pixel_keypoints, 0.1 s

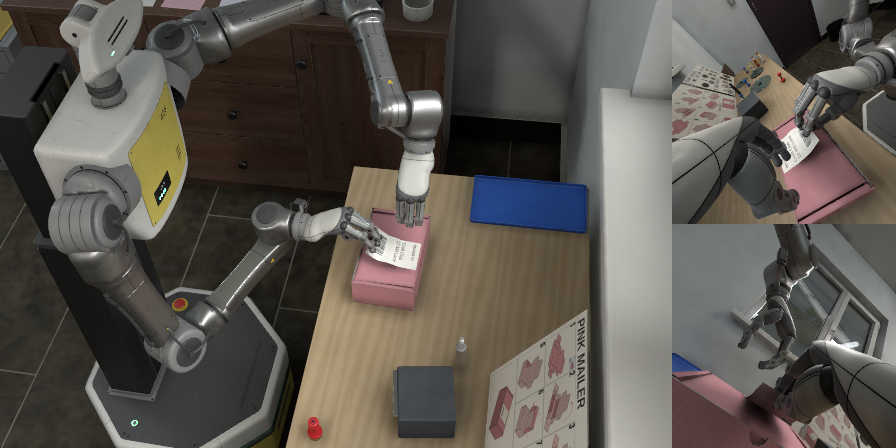R 83 34 1820, 85 48 21, 45 -46 -76, 0, tips 18 44 134, 26 55 135, 7 57 135, -12 52 132. L 158 -35 1822, 9 54 84, 18 -84 52, 41, tips 14 -22 134, 25 -80 136, 7 -79 136, -11 -79 131. Base. Camera 2259, -6 -65 -76

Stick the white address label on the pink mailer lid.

R489484503533527503538521503t496519492i497489495m499493496r500500500 L570427500573456501569494499t500500500i500500500r500500500 B500500500
